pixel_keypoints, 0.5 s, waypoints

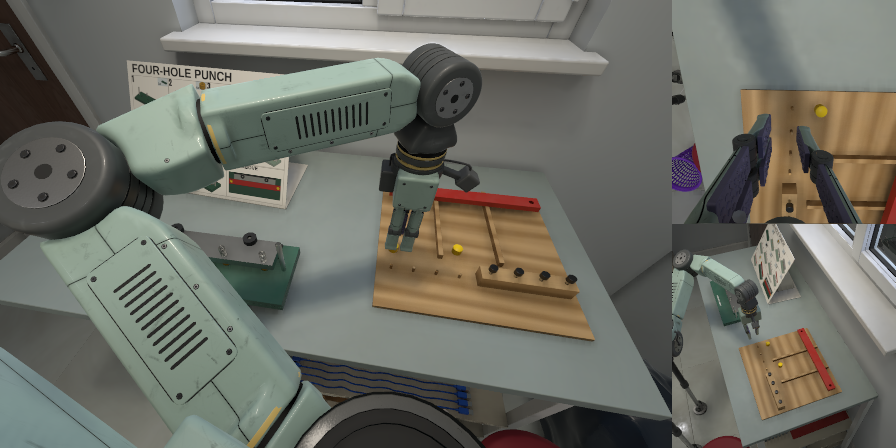R 109 16 500, -1 69 73, 15 -72 68, 26. Base. Camera 505, 0 -69 -73

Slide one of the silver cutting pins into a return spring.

R695463525665555521659524520 B500500500
